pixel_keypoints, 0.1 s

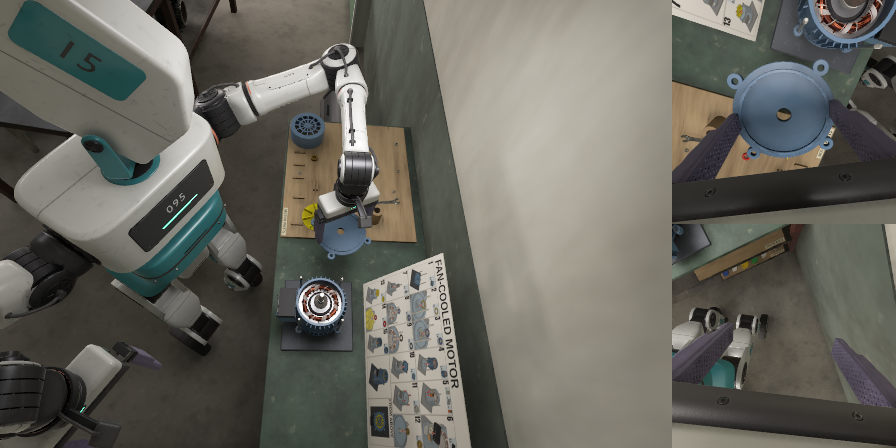R -346 287 563, -10 46 88, -51 73 -44, 128. L 14 13 897, -10 46 88, -90 34 -27, 115. Base. Camera 1019, 9 -46 -88

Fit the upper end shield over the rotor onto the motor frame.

R243764500319703500247835500 L506494450476538460524518452
